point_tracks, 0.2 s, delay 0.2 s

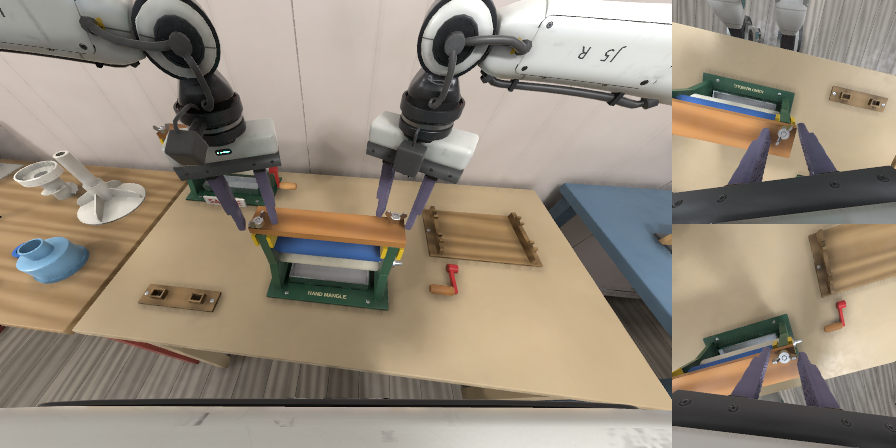R 110 -17 411, 0 63 78, 85 41 -32, 46. L -142 -10 405, 0 63 77, -97 20 -16, 45. Base. Camera 548, 0 -63 -77
0: (412.8, 157.9, 0.318)
1: (378.4, 207.0, 0.422)
2: (412.2, 221.0, 0.401)
10: (232.4, 161.5, 0.312)
11: (237.4, 221.2, 0.399)
12: (274.5, 214.2, 0.410)
base: (0.000, 0.000, 0.000)

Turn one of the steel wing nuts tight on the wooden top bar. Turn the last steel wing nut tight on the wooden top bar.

0: (412.1, 157.6, 0.318)
1: (378.6, 218.5, 0.404)
2: (410.0, 209.1, 0.419)
10: (232.3, 161.7, 0.311)
11: (244.4, 231.0, 0.386)
12: (266.7, 205.7, 0.423)
